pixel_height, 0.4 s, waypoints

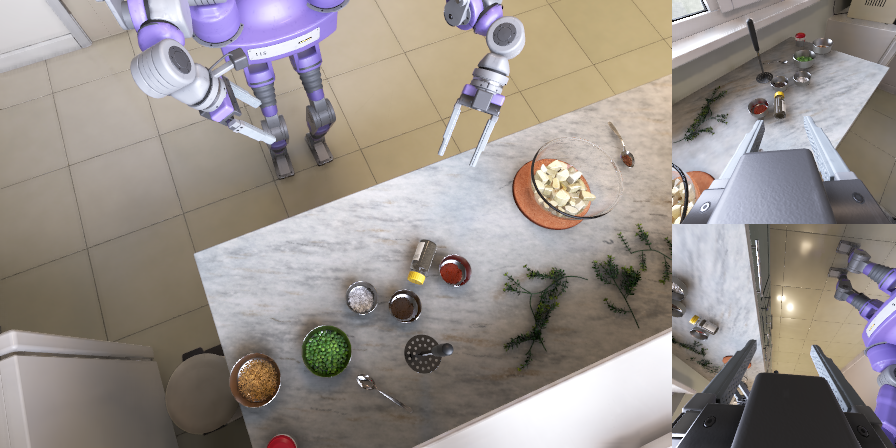R -148 733 472, 46 87 19, -37 0 93, 80. L 258 799 428, -31 57 -76, -93 0 37, 58. Camera 1008, 0 95 33, 100 0 0

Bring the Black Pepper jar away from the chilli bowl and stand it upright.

R260119276500500500500 L437217083508500497500
